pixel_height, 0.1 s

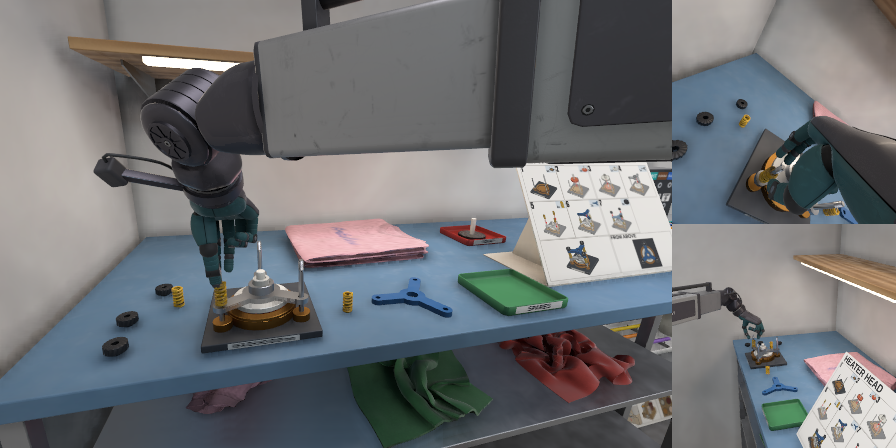R -162 185 415, -1 100 1, -15 -1 99, 29, tips 15 25 122, 23 69 123, 6 69 123, -8 30 70, -18 31 62. Base. Camera 291, 1 26 96, 100 -2 0

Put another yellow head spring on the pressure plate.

R220249136500502500507t500498500i501504500m500504500r500502505l501500506 B500500500
